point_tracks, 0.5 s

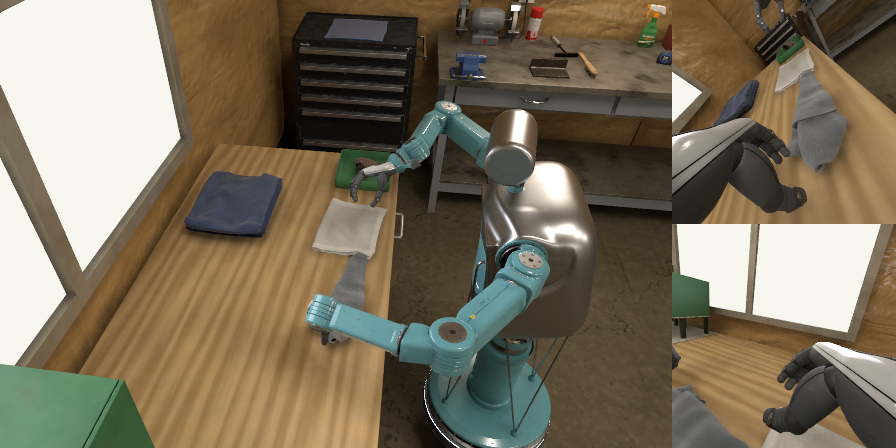R 88 -72 1568, -30 95 8, -95 -30 -4, 39, tips 15 20 124, 21 74 125, 4 74 125. L -37 280 1341, 0 77 64, 24 62 -75, 47, tips 15 -16 124, 21 -78 125, 4 -78 125. Base. Camera 1979, 1 -77 -64
0: (375.7, 161.7, 1.558)
1: (372.9, 202.2, 1.569)
2: (354.4, 196.4, 1.566)
3: (0.015, 0.020, 0.124)
4: (0.021, 0.074, 0.125)
5: (0.004, 0.074, 0.125)
10: (320.0, 299.0, 1.264)
11: (323.6, 340.1, 1.316)
12: (317.9, 320.1, 1.366)
13: (0.015, -0.016, 0.124)
14: (0.021, -0.078, 0.125)
15: (0.004, -0.078, 0.125)
base: (0.000, 0.000, 0.000)

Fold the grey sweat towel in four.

0: (375.6, 161.7, 1.558)
1: (372.8, 202.2, 1.569)
2: (354.4, 196.4, 1.566)
10: (322.7, 297.1, 1.267)
11: (329.9, 337.4, 1.321)
12: (316.7, 319.1, 1.367)
13: (0.015, -0.015, 0.124)
14: (0.021, -0.079, 0.125)
